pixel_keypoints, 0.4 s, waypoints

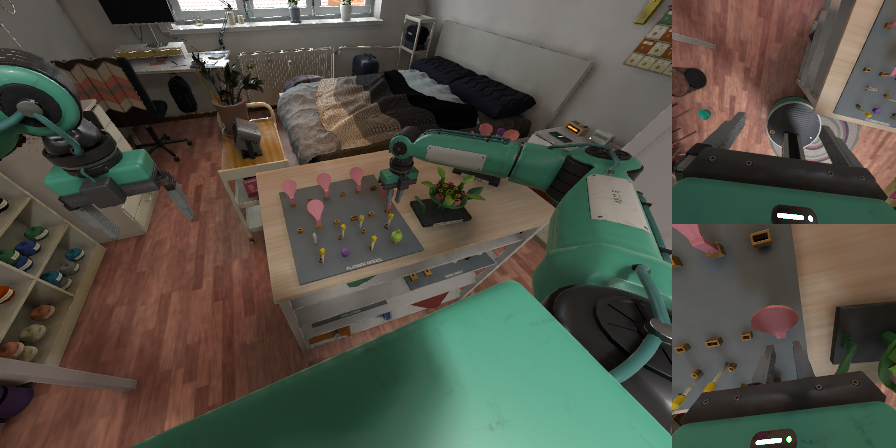R 195 -81 769, 1 68 73, 96 -22 19, 26. L -332 -6 402, -1 65 76, 93 -27 24, 110. Base. Camera 1449, 1 -65 -76

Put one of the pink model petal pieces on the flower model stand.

R559433541547476536558472537 L262409500354480500273508500 B500500500
